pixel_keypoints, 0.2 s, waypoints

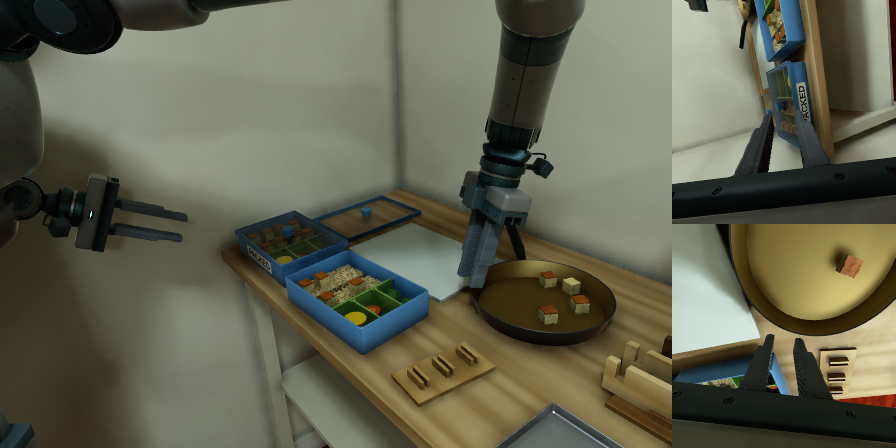R 231 87 821, -15 92 36, 23 38 -90, 28. L -304 6 924, 85 19 49, -30 94 18, 30. Base. Camera 512, -9 -91 -41

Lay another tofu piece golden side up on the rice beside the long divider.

R687489466668577475681599473 L275485500 B500500500
